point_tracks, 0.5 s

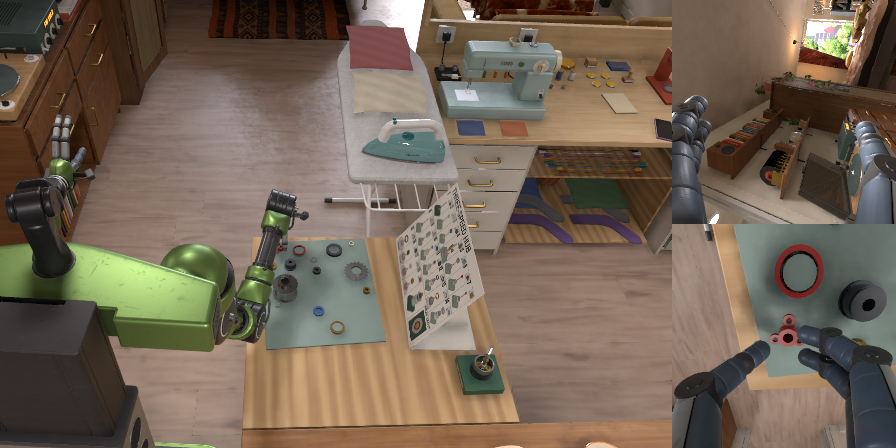R -175 50 1905, -7 69 72, 9 72 -69, 24, tips 0 -21 145, 12 20 146, -12 20 146. L -696 -230 1598, 5 -90 43, -6 43 90, 126, tips 0 75 145, 12 -74 147, -12 -74 147. Base. Camera 2203, 7 -70 -71
0: (279.6, 212.1, 1.819)
1: (279.3, 233.8, 1.921)
2: (279.7, 244.1, 1.890)
3: (0.000, -0.021, 0.145)
4: (0.012, 0.020, 0.146)
5: (-0.012, 0.020, 0.146)
10: (60.9, 175.5, 1.546)
11: (80.9, 151.2, 1.664)
12: (62.2, 120.2, 1.533)
13: (0.000, 0.075, 0.145)
14: (0.012, -0.074, 0.147)
15: (-0.012, -0.074, 0.147)
base: (0.000, 0.000, 0.000)

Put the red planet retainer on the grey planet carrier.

0: (279.7, 214.2, 1.824)
1: (279.5, 235.8, 1.926)
2: (279.8, 246.1, 1.895)
4: (0.012, 0.020, 0.147)
5: (-0.012, 0.019, 0.147)
10: (61.0, 175.5, 1.546)
11: (81.0, 151.2, 1.664)
12: (62.3, 120.1, 1.533)
